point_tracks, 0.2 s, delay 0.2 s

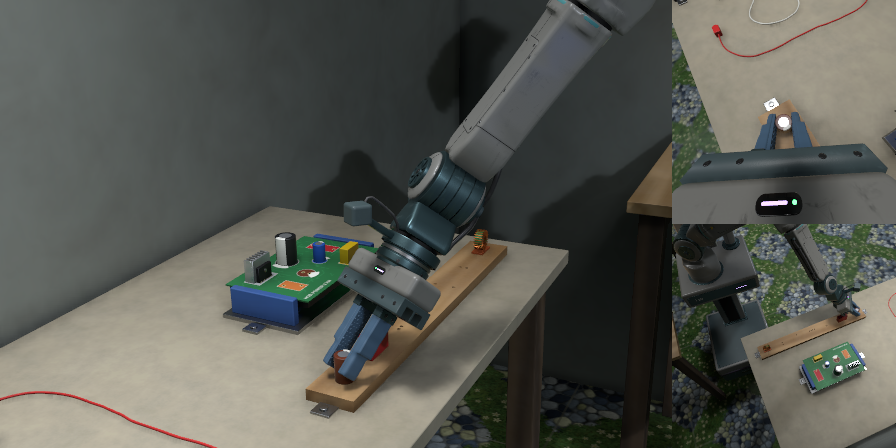R 8 152 916, -52 85 -8, -55 -26 79, 20. Camera 490, -4 -94 -34
0: (398.4, 267.9, 0.926)
1: (353.0, 368.4, 0.900)
2: (332.4, 354.0, 0.932)

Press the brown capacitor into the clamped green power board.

0: (399.1, 251.5, 0.920)
1: (347.0, 348.0, 0.904)
2: (337.1, 341.1, 0.920)
